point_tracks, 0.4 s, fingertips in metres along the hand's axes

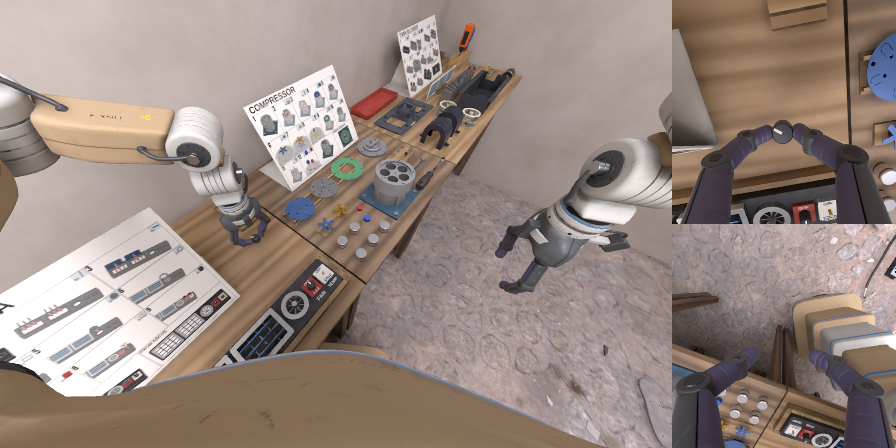R 323 84 430, 0 58 81, -28 78 -56, 50, tips 0 -34 146, 0 33 146. L -216 34 599, -3 51 86, 73 -58 36, 16, tips 0 15 146, 0 -17 146. Base. Camera 610, 0 -58 -81
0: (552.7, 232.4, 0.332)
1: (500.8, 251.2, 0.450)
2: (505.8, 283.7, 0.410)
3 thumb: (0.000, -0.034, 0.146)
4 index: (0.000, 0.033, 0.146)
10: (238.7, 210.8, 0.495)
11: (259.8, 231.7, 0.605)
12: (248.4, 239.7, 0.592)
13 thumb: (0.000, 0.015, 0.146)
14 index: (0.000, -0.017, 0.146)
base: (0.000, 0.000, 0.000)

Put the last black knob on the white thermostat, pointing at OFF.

0: (552.9, 232.5, 0.332)
1: (500.9, 251.2, 0.450)
2: (506.0, 283.9, 0.410)
10: (279.6, 233.6, 0.471)
11: (293.7, 250.8, 0.580)
12: (285.8, 252.8, 0.578)
13 thumb: (0.000, -0.002, 0.139)
14 index: (0.000, 0.007, 0.135)
